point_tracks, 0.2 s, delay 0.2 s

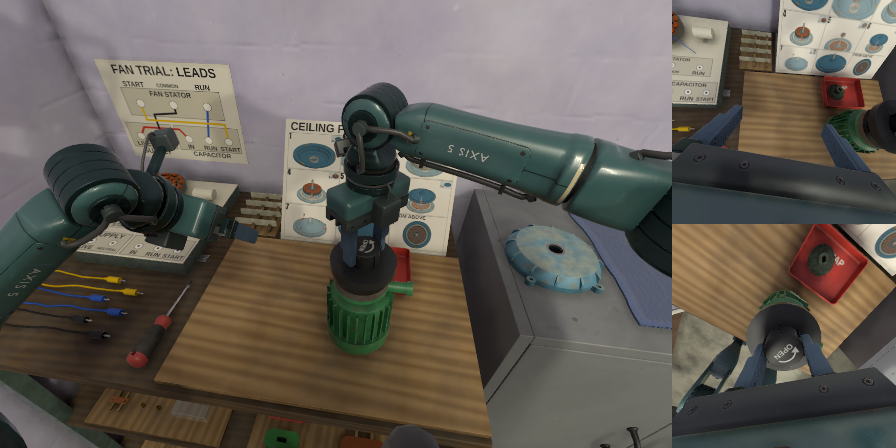R 44 39 499, 0 77 64, 80 -38 46, 48. L -186 5 507, 21 20 96, 94 22 -26, 110. Base. Head 12 40. Camera 577, 0 -77 -64
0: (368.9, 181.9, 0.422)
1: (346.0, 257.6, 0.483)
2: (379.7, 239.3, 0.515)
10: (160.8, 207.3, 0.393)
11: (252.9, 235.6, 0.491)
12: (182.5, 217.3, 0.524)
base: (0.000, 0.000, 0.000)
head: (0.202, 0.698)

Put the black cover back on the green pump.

0: (368.0, 183.1, 0.424)
1: (347.7, 256.9, 0.487)
2: (376.7, 241.2, 0.514)
10: (161.1, 207.4, 0.393)
11: (253.0, 235.7, 0.491)
12: (182.6, 217.3, 0.524)
